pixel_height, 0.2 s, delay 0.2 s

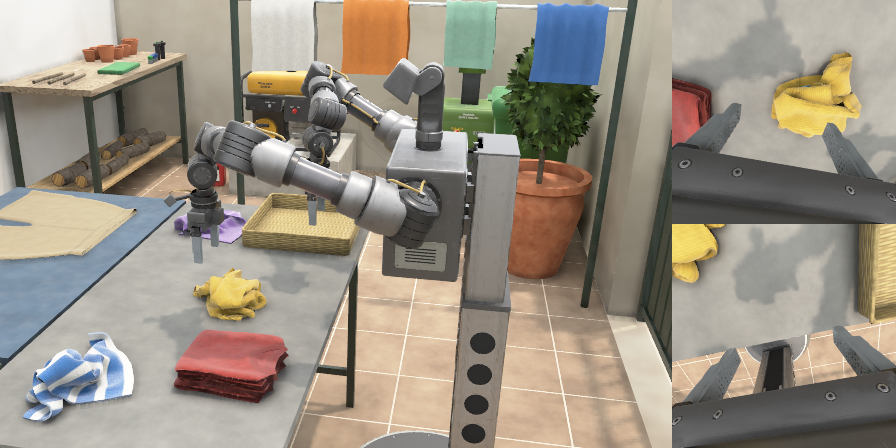R -43 717 1882, 0 100 0, 18 0 98, 110. L -316 735 1660, 0 100 0, 22 0 97, 97. Base. Camera 923, 1 37 93, 100 -1 0

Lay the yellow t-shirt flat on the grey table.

R316212206500500500500 L210260130500523500476 B500500500
